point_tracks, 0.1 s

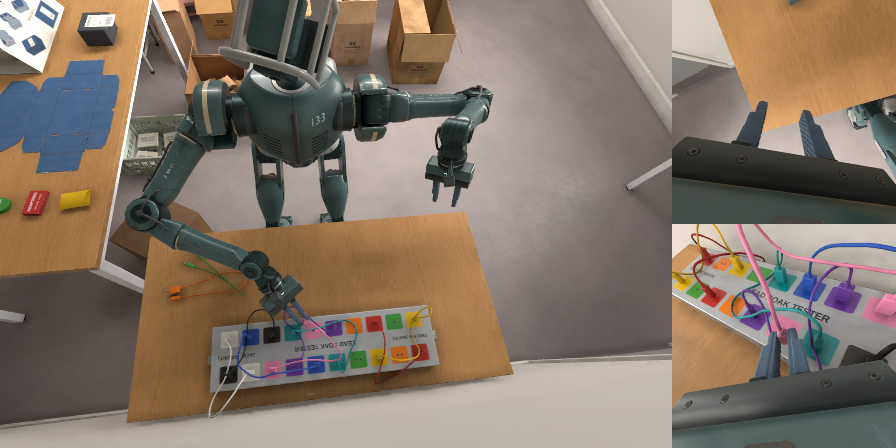R -96 268 923, 56 77 32, -70 64 -32, 11. L 302 -69 908, 12 68 72, -86 -29 42, 42. Base. Camera 1045, 4 -41 -91
0: (274.7, 288.0, 0.885)
1: (304.9, 313.9, 0.928)
2: (296.9, 321.9, 0.918)
10: (449.7, 163.0, 0.821)
11: (433.0, 195.3, 0.921)
12: (455.2, 201.1, 0.895)
base: (0.000, 0.000, 0.000)

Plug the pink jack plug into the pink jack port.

0: (280.9, 293.3, 0.872)
1: (309.1, 319.7, 0.920)
2: (303.9, 325.0, 0.913)
10: (449.9, 163.0, 0.822)
11: (433.1, 195.3, 0.921)
12: (455.3, 201.2, 0.895)
